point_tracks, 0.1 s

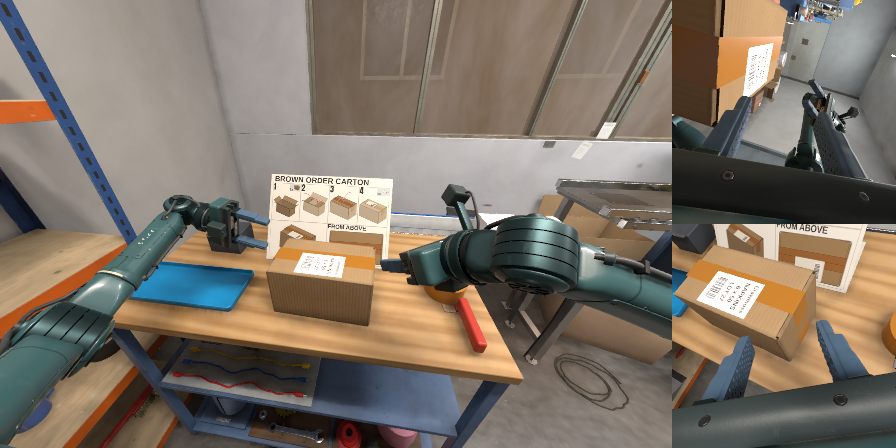R 122 66 414, -34 17 92, 90 -22 37, 60. L -176 23 539, 96 27 -3, 21 -83 -52, 60. Base. Head 8 30. Camera 507, 0 -87 -50
0: (455.8, 256.5, 0.303)
1: (383.4, 265.0, 0.399)
2: (417.8, 252.9, 0.429)
10: (214.9, 219.3, 0.543)
11: (262.8, 218.6, 0.518)
12: (261.3, 245.6, 0.560)
base: (0.000, 0.000, 0.000)
head: (0.139, 0.523)

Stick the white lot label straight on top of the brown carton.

done
